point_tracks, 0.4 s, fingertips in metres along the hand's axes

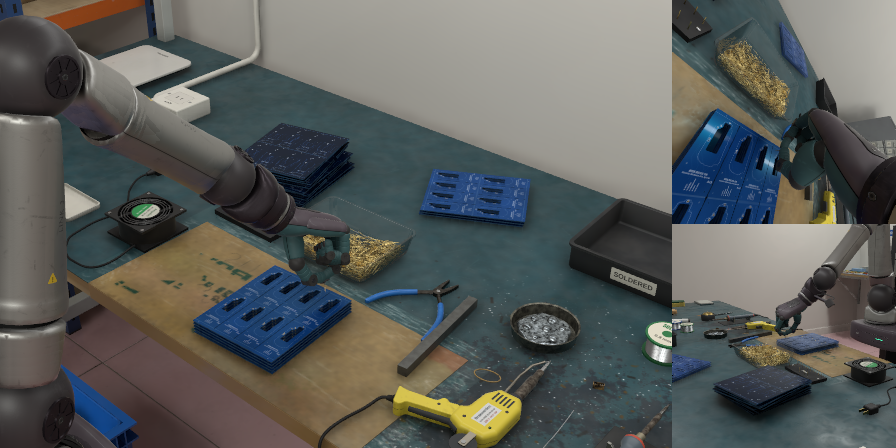R -12 84 1339, 26 92 30, 74 -38 55, 0, tips 17 40 107, 19 51 109, 6 45 63, -10 42 56, -22 42 51. Base. Camera 821, -1 -85 -53
0: (303.7, 203.6, 1.303)
1: (321.0, 285.5, 1.333)
2: (331.6, 279.6, 1.344)
3 thumb: (0.017, 0.040, 0.107)
4 index: (0.019, 0.051, 0.109)
5 middle: (0.006, 0.045, 0.063)
6 ring: (-0.010, 0.042, 0.056)
7 little: (-0.022, 0.042, 0.051)
base: (0.000, 0.000, 0.000)

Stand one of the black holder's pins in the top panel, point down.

0: (310.6, 205.8, 1.298)
1: (327.2, 287.7, 1.330)
2: (337.8, 281.7, 1.341)
3 thumb: (0.022, 0.062, 0.090)
4 index: (0.024, 0.030, 0.090)
5 middle: (0.006, 0.044, 0.063)
6 ring: (-0.010, 0.042, 0.057)
7 little: (-0.021, 0.042, 0.051)
